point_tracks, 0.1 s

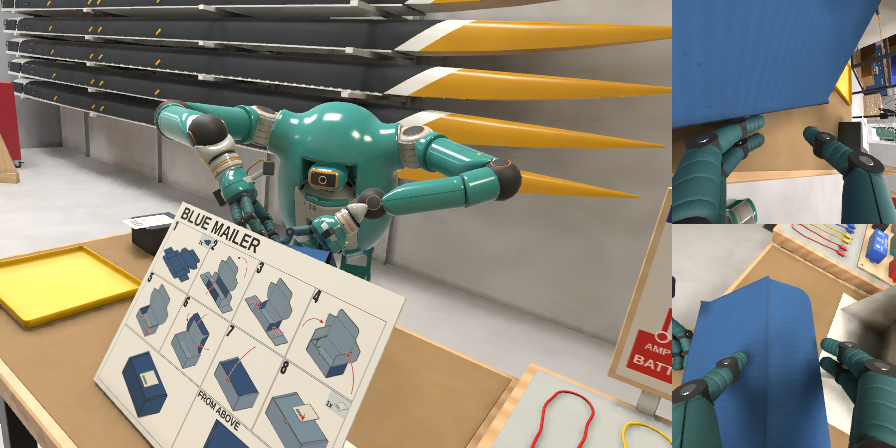R -126 33 829, 49 87 -5, -16 3 -99, 79, tips 0 -48 146, 12 48 147, -12 48 147. L -109 87 1018, -82 57 1, -56 -82 9, 42, tips 0 30 146, 12 -28 147, -12 -29 147. Base. Camera 465, 10 -95 -29
0: (236.1, 185.0, 0.835)
1: (275.0, 239.2, 0.878)
2: (258.4, 242.9, 0.780)
3: (0.000, -0.048, 0.146)
4: (0.012, 0.048, 0.147)
5: (-0.012, 0.048, 0.147)
10: (330.7, 231.4, 1.016)
11: (279.7, 249.9, 1.021)
12: (294.7, 272.5, 1.015)
13: (0.000, 0.030, 0.146)
14: (0.012, -0.028, 0.147)
15: (-0.012, -0.029, 0.147)
base: (0.000, 0.000, 0.000)

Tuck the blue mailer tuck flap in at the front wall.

0: (235.8, 186.4, 0.835)
1: (275.5, 239.7, 0.880)
2: (258.7, 245.1, 0.782)
3: (0.000, -0.049, 0.145)
5: (-0.012, 0.047, 0.147)
10: (330.6, 231.5, 1.016)
11: (279.6, 250.0, 1.021)
12: (294.6, 272.6, 1.015)
13: (0.000, 0.030, 0.145)
14: (0.012, -0.029, 0.147)
15: (-0.012, -0.030, 0.147)
